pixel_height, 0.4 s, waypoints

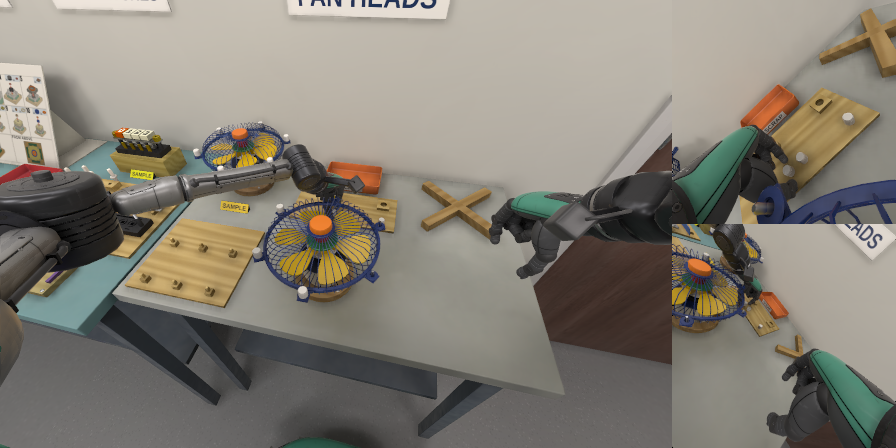R 259 340 266, 0 100 -1, -21 1 98, 32, tips 15 14 124, 15 79 125, 6 44 74, -10 40 66, -21 39 60. L -13 488 523, 0 100 0, -38 0 -92, 15, tips 15 -26 124, 15 -68 126, 6 -44 74, -10 -40 66, -22 -39 60. Base. Head 13 42. Camera 513, -1 72 70, 100 1 0

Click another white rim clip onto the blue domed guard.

R509252172500500500501t500500500i500500500m500500499r500500500l500500500 L333210024500500500492t500496500i501508500m500500500r500500500l500500500 B500500500
